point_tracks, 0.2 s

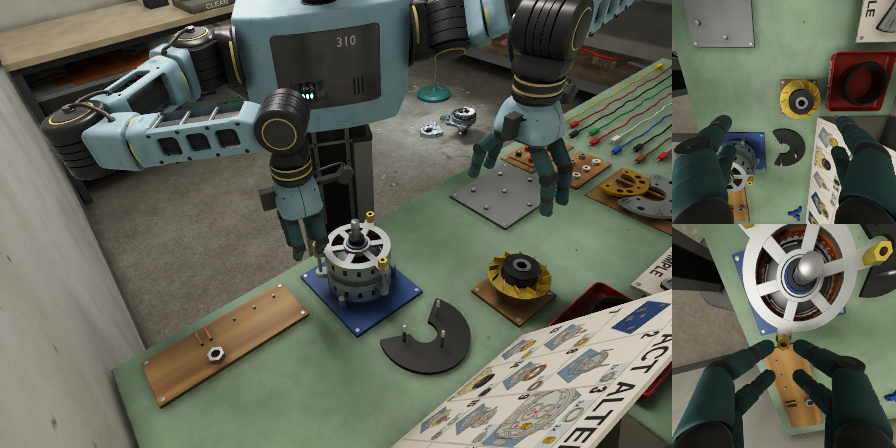R -51 32 712, 8 75 65, 36 59 -72, 18, tips 19 -17 131, 19 17 131, -19 17 131, -19 -18 131. L 266 -61 639, 9 75 65, 58 49 -65, 108, tips 19 62 132, 19 -62 131, -19 -62 131, -19 63 131. Base. Camera 611, -9 -76 -65
0: (293.3, 182.9, 0.634)
1: (300.3, 235.0, 0.726)
2: (307.5, 249.6, 0.698)
3: (0.019, -0.017, 0.131)
4: (0.019, 0.017, 0.131)
5: (-0.019, 0.017, 0.131)
6: (-0.019, -0.018, 0.131)
10: (532.0, 105.7, 0.561)
11: (555.0, 201.3, 0.597)
12: (480.4, 163.9, 0.680)
13: (0.019, 0.062, 0.132)
14: (0.019, -0.062, 0.131)
15: (-0.019, -0.062, 0.131)
16: (-0.019, 0.063, 0.131)
base: (0.000, 0.000, 0.000)

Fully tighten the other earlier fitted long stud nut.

0: (293.9, 187.6, 0.639)
1: (301.7, 240.3, 0.729)
2: (307.2, 251.8, 0.707)
3: (0.019, -0.014, 0.131)
4: (0.019, 0.012, 0.130)
5: (-0.019, 0.013, 0.131)
6: (-0.019, -0.014, 0.131)
10: (532.0, 105.7, 0.561)
11: (555.2, 201.4, 0.597)
12: (480.3, 163.9, 0.681)
13: (0.019, 0.062, 0.131)
14: (0.019, -0.063, 0.131)
15: (-0.019, -0.063, 0.132)
16: (-0.019, 0.063, 0.132)
